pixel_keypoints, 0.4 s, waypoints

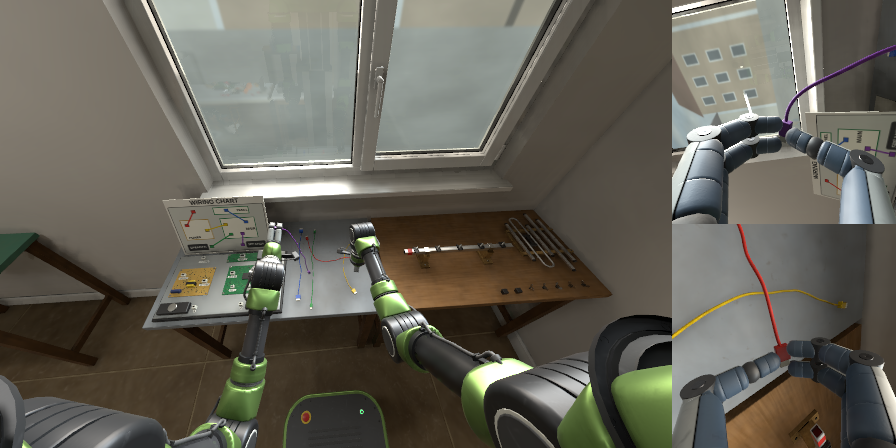R 94 144 986, 6 19 98, 12 -98 18, 6, tips 0 -12 128, 12 11 130, -12 11 130. L -208 14 774, -7 -74 67, -26 66 71, 3, tips 0 10 129, 12 -10 131, -12 -9 130. Base. Camera 1668, 0 -67 -74

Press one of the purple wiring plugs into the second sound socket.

R514558476517567473519563472t500505498i500494496m500493496 L437539470441498468441493477t500495498i500508495m500507496 B500500500
